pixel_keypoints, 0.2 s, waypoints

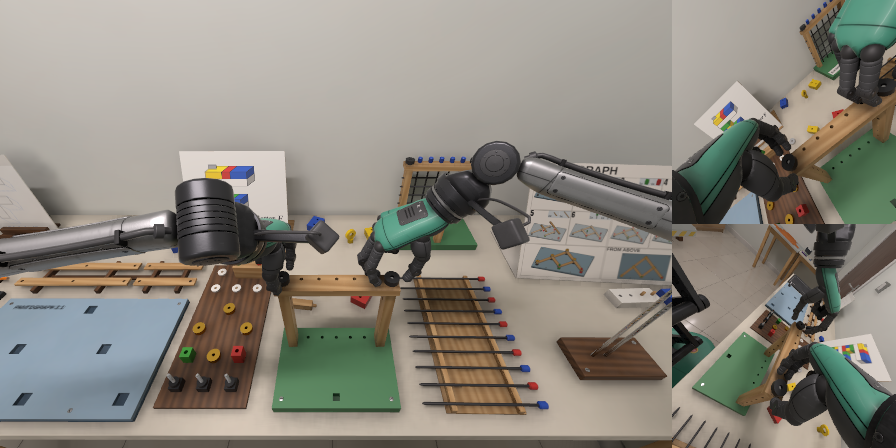R 91 84 460, 0 76 65, -100 0 0, 35, tips 15 22 124, 24 72 125, 7 71 125, -10 40 65, -22 40 58. L -90 83 458, 0 77 64, -10 64 -76, 35, tips 15 -22 124, 24 -72 125, 6 -71 125, -10 -41 65, -22 -39 59. Base. Head 0 35. Camera 1355, 0 -77 -64

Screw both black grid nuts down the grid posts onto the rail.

R566492504569571515539581492t500500500i500500500m500500500r500500500l500500500 L434490506445594510444559500t500501500i500500500m501500500r500500500l500500500 B500500500
